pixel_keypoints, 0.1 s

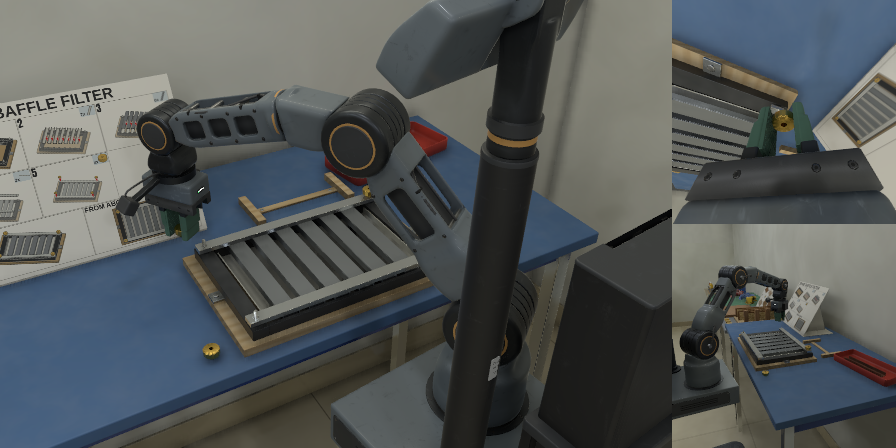R -261 6 1215, 0 83 56, -90 -24 35, 23. Base. Camera 766, 1 -83 -56

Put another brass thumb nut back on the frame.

R344408504359501509347500497 B500500500
